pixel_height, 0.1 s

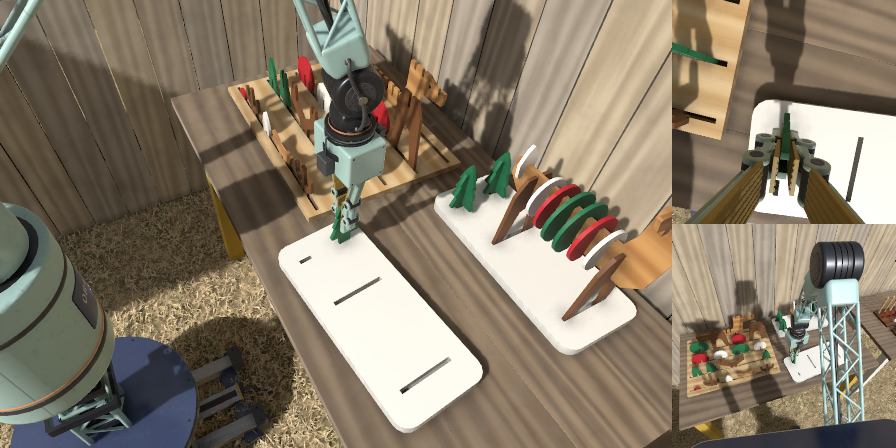R 29 782 679, -1 100 0, 55 0 -84, 7. Base. Camera 875, 1 76 65, 100 -1 0

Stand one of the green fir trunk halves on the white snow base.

R344219092500500500493
